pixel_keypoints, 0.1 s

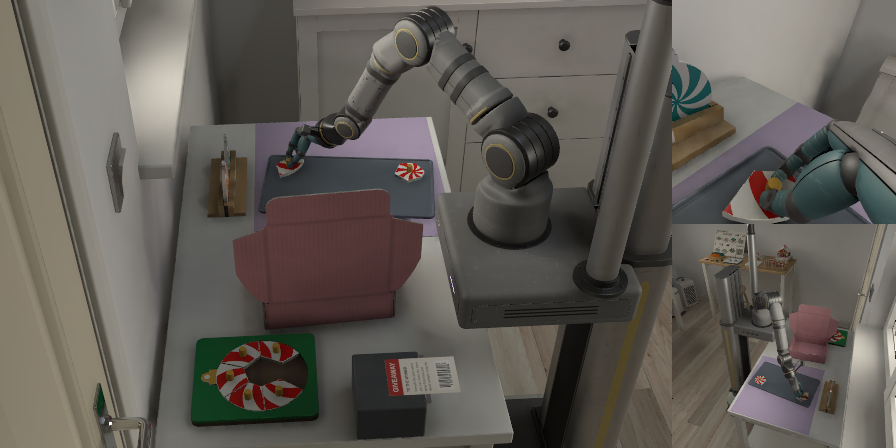R -102 -140 2010, -52 74 42, -27 -61 74, 2, tips 13 29 105, 13 50 106, 5 37 57. Base. Camera 1200, -1 -77 -64

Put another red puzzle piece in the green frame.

R481328489454396490452390488t500505499i500495499m500500500 B500500500
